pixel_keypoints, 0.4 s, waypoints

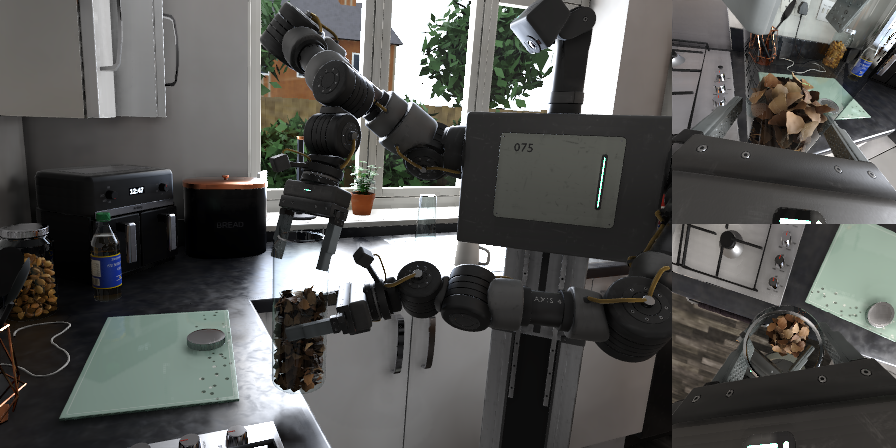R -59 54 795, -25 96 -8, -78 -15 61, 90. L -62 157 819, -96 24 10, 5 -20 98, 110. Camera 473, 4 -98 -20

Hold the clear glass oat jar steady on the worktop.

R483439500488554504443536496 L528615501464618501453663501
